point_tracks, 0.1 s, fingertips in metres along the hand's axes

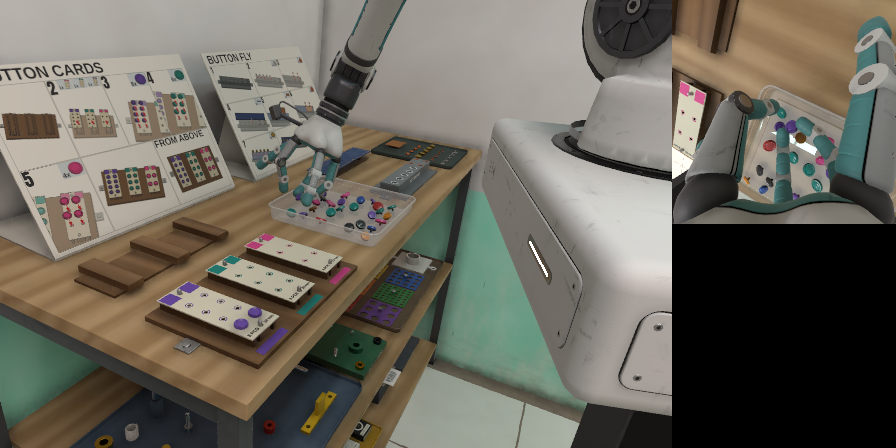R -81 -66 963, -45 88 16, 74 27 62, 30, tips 0 -22 145, 104 -34 137, 15 18 146, -15 18 146, -103 -34 136. Base. Camera 393, 8 -91 -41
0: (321.0, 133.2, 0.944)
1: (283.2, 185.1, 0.947)
2: (303.5, 193.0, 0.978)
3 thumb: (0.000, -0.022, 0.145)
4 index: (0.104, -0.034, 0.137)
5 middle: (0.015, 0.018, 0.146)
6 ring: (-0.015, 0.018, 0.146)
7 little: (-0.103, -0.034, 0.136)
base: (0.000, 0.000, 0.000)

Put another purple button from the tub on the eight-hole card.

0: (319.8, 124.8, 0.917)
1: (281.8, 178.7, 0.914)
2: (300.6, 186.7, 0.946)
3 thumb: (0.000, -0.022, 0.146)
4 index: (0.104, -0.034, 0.136)
5 middle: (0.013, 0.017, 0.146)
6 ring: (-0.012, 0.017, 0.146)
7 little: (-0.103, -0.033, 0.136)
